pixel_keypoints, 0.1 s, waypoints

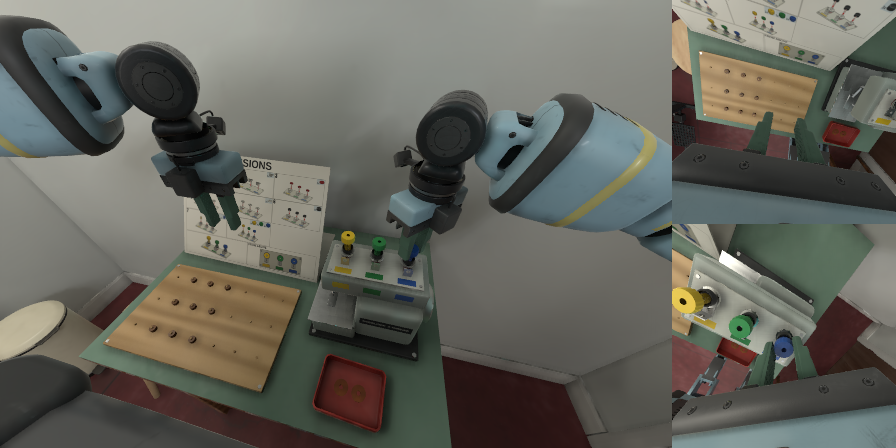R 136 44 400, 0 75 66, 86 -34 38, 25. L -197 -7 393, 0 75 66, 97 15 -17, 31. Base. Head 13 41. Camera 505, 0 -75 -66

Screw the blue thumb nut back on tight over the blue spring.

R593450501564536519584534482 L360396499401497501375490501 B500500500 E499500
